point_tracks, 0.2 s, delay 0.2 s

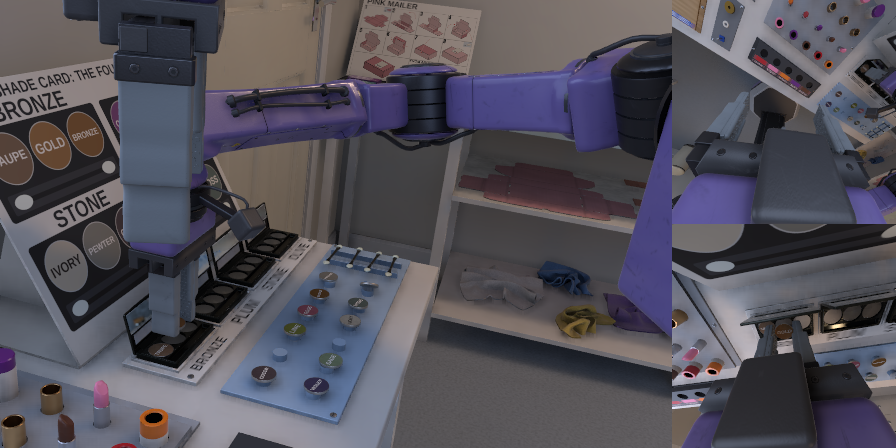R -176 99 712, -10 92 37, 27 -33 90, 25. L -88 -23 345, -10 92 37, -13 -38 92, 94. Base. Camera 409, 10 -92 -37
0: (174.0, 211.7, 0.667)
1: (162.4, 324.4, 0.691)
2: (183.0, 305.2, 0.732)
10: (170.7, -70.6, 0.300)
11: (178.2, 148.3, 0.397)
12: (154.9, 219.0, 0.292)
base: (0.000, 0.000, 0.000)

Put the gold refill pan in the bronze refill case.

0: (174.6, 222.6, 0.671)
1: (163.6, 333.6, 0.697)
2: (183.1, 315.3, 0.735)
10: (171.1, -70.7, 0.300)
11: (178.5, 148.1, 0.397)
12: (155.4, 218.7, 0.293)
